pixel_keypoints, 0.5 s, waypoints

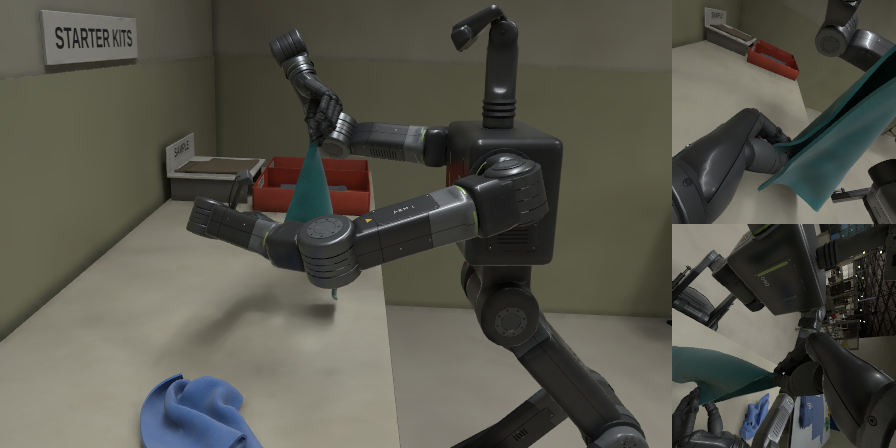R -38 -177 1276, -19 96 -19, 94 13 -31, 0, tips 16 39 125, 22 50 126, 4 46 124, -12 47 122, -28 49 109. L -107 33 1341, 82 44 37, 26 29 -92, 0, tips 16 -37 125, 24 -51 126, 5 -51 127, -12 -47 121, -27 -49 109. Base. Camera 602, 4 -96 -29

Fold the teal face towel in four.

R491293504475371505484372505t500513496i498490497m500498499r500501500l500501500 L403478493450521493448516493t501474489i496513495m500508496r500500500l500500500 B500500500
